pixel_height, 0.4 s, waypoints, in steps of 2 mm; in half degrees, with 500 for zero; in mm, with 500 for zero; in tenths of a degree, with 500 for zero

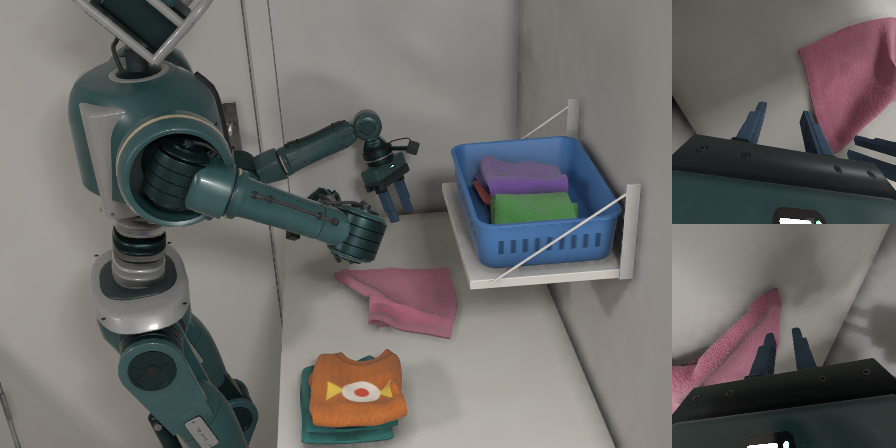R -48 1014 1732, 23 82 52, -27 -46 85, 24. L 69 977 1833, 29 93 -22, -58 -1 -82, 48. Base. Camera 1845, -4 48 88, 100 8 0

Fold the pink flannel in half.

R351255426488547527500 L398218430505527505500 B500500500
